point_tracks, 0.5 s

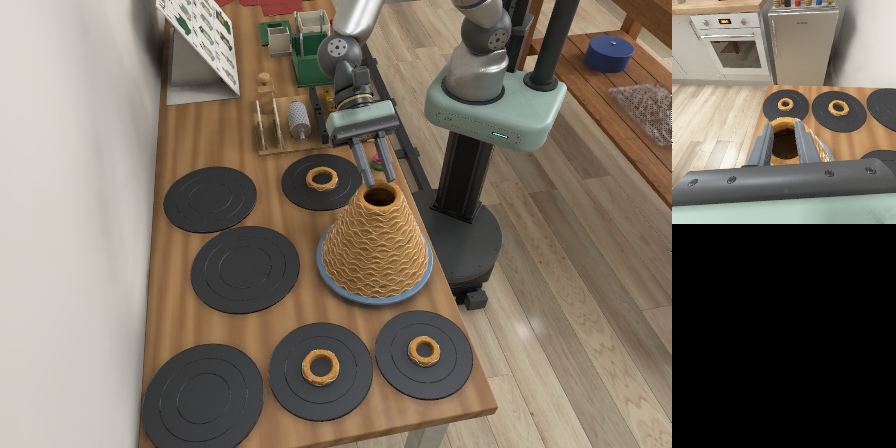R 72 -78 856, 30 95 -13, -94 26 -23, 26. Camera 1621, 0 -67 -75
0: (356.5, 110.4, 0.872)
1: (391.0, 173.0, 0.861)
2: (365.4, 179.7, 0.850)

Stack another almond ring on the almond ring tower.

0: (333.1, 73.5, 0.848)
1: (373.7, 134.7, 0.867)
2: (358.6, 142.6, 0.853)
